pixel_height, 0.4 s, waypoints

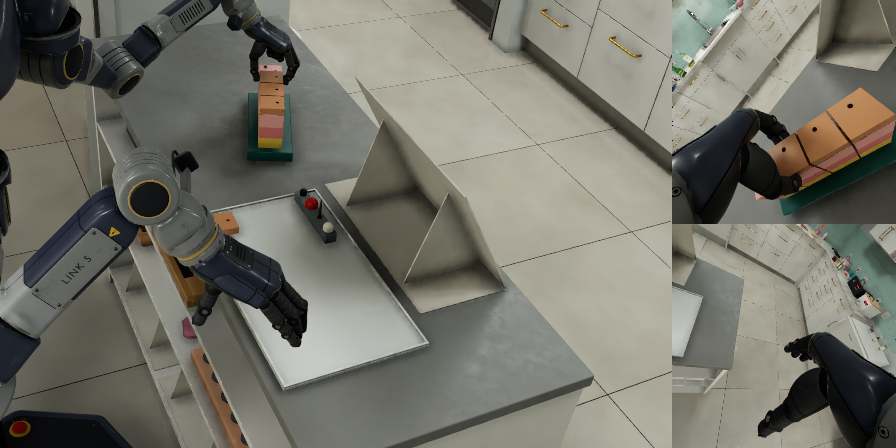R -35 790 780, 0 100 0, 100 0 0, 96, tips 15 -12 123, 21 106 124, 4 106 125, -13 107 122, -28 104 102. L -50 1024 1784, 0 100 -1, -100 0 -6, 49, tips 15 -14 125, 24 -78 126, 7 -78 125, -10 -43 56, -22 -42 51. Base. Camera 1151, 6 63 78, 100 -9 0

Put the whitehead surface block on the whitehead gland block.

R247319361500500500500 L271074131500500500516t500508500i500491500m500491500r500501504l500502503 B500500500
